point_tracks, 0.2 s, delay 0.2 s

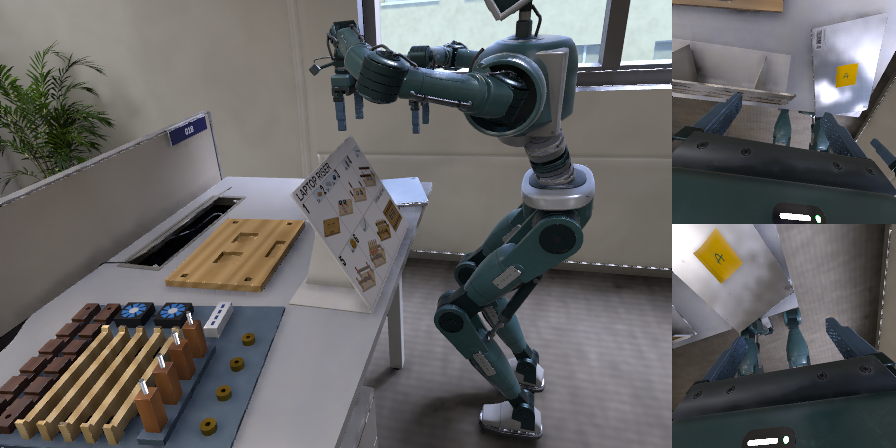R 272 -318 1534, 9 90 43, 40 -43 81, 110. L 39 -272 1250, 9 90 43, 40 -43 81, 110. Base. Camera 605, -9 -90 -43
0: (419.6, 85.4, 1.483)
1: (414.7, 129.2, 1.482)
2: (425.0, 118.7, 1.587)
10: (346.5, 71.3, 1.199)
11: (359.0, 113.0, 1.303)
12: (340.4, 125.4, 1.198)
base: (0.000, 0.000, 0.000)

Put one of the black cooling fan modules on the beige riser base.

0: (419.7, 85.4, 1.483)
1: (414.8, 129.1, 1.482)
2: (425.1, 118.6, 1.587)
10: (346.8, 71.1, 1.199)
11: (359.2, 112.8, 1.303)
12: (340.6, 125.2, 1.198)
base: (-0.010, 0.015, -0.027)
